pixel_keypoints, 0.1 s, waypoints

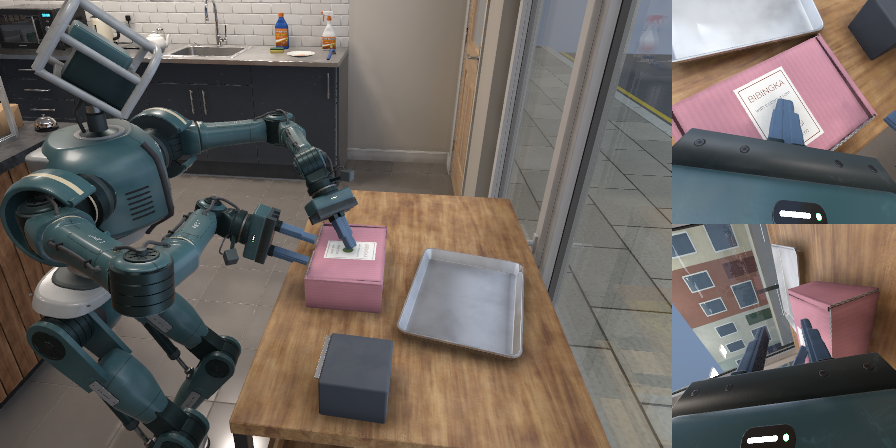R -61 51 998, 95 32 4, -29 82 50, 44. L 31 44 1105, 44 89 -11, -77 31 -56, 0. Base. Camera 662, 0 -88 -48

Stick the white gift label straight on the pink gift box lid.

R422535411489542406477590418 L490462502508533502515529502 B500500500
